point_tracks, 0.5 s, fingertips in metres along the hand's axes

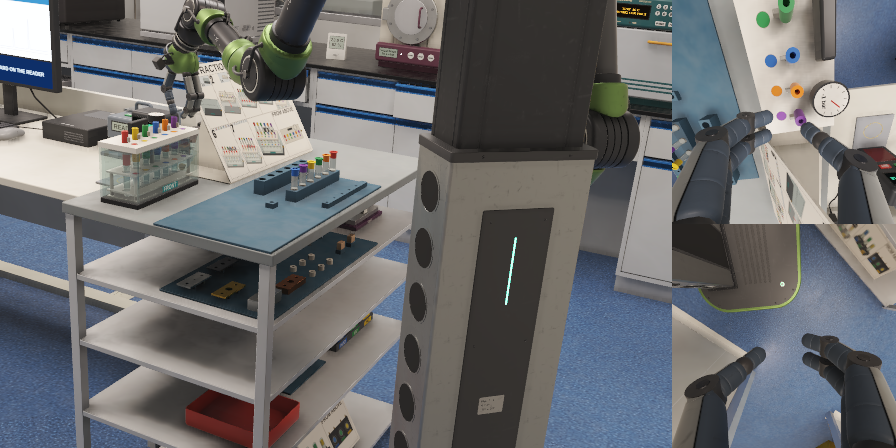R 362 195 1696, -6 94 33, -31 -33 89, 39, tips 0 -29 145, 12 28 147, -12 28 147. L -359 -265 1864, -7 94 33, -78 -26 56, 30, tips 0 27 147, 12 -20 147, -12 -20 146. Base. Camera 1435, 7 -94 -33
0: (514.2, 263.0, 1.656)
1: (513.6, 321.8, 1.669)
2: (499.4, 309.5, 1.722)
3 thumb: (0.000, -0.029, 0.145)
4 index: (0.012, 0.028, 0.147)
5 middle: (-0.012, 0.028, 0.147)
10: (180.6, 56.6, 1.824)
11: (173.0, 106.9, 1.878)
12: (187.6, 110.8, 1.850)
13 thumb: (0.000, 0.027, 0.147)
14 index: (0.012, -0.020, 0.147)
15 middle: (-0.012, -0.020, 0.146)
base: (0.000, 0.000, 0.000)

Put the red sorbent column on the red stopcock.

0: (514.1, 262.8, 1.656)
1: (513.6, 321.7, 1.669)
2: (499.3, 309.3, 1.722)
3 thumb: (0.000, -0.029, 0.146)
10: (231.9, 53.3, 1.853)
11: (223.0, 103.3, 1.904)
12: (238.7, 106.4, 1.881)
13 thumb: (0.000, 0.023, 0.145)
14 index: (0.012, -0.021, 0.147)
15 middle: (-0.012, -0.021, 0.146)
